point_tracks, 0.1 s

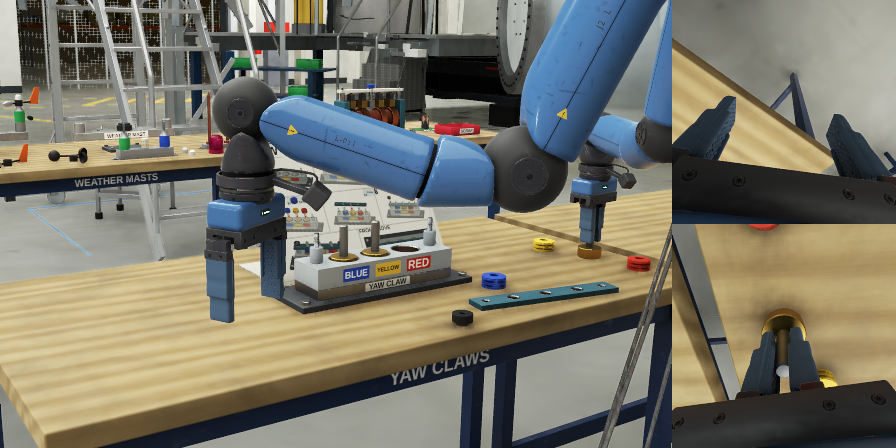R 533 25 1788, -1 98 22, -78 13 -61, 15. L -104 89 1016, -1 97 22, -48 19 -85, 94. Base. Camera 463, 1 -97 -22
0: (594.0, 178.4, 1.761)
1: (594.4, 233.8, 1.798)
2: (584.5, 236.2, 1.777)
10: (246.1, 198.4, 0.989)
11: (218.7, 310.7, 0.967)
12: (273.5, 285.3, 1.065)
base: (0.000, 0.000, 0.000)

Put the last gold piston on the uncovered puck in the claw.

0: (593.4, 174.3, 1.758)
1: (591.8, 230.4, 1.791)
2: (586.1, 231.7, 1.779)
10: (246.0, 198.5, 0.989)
11: (218.6, 310.9, 0.967)
12: (273.4, 285.4, 1.065)
